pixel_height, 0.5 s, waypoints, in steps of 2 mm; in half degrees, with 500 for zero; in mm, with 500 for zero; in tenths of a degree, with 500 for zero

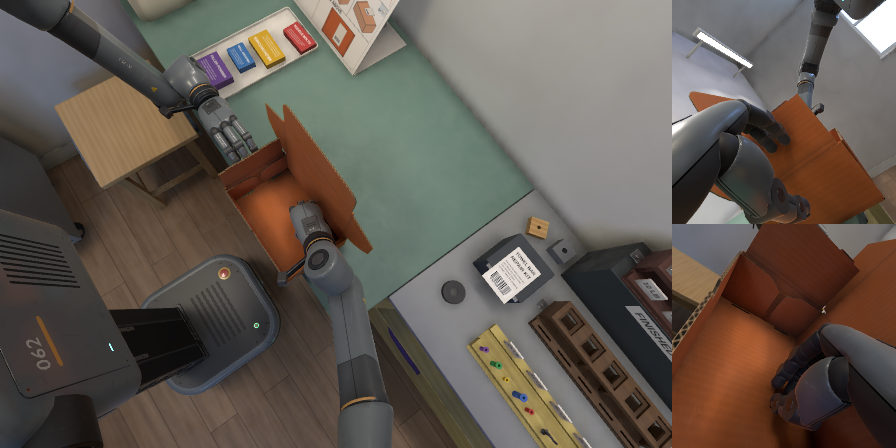R -39 794 191, -6 98 19, -30 -20 93, 5, tips 17 37 122, 24 58 125, 6 58 125, -14 59 121. L -180 719 321, 48 61 -63, -37 79 48, 63, tips 17 -8 123, 27 -86 124, 6 -89 125, -16 -86 121. Base. Camera 1595, 5 97 23, 100 -6 0

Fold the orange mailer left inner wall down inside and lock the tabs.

R301225392499500500524t498476503i500500499m500500500r500500500 L257166437501500500497t500499500i500500500m500503500r500501500 B500500500
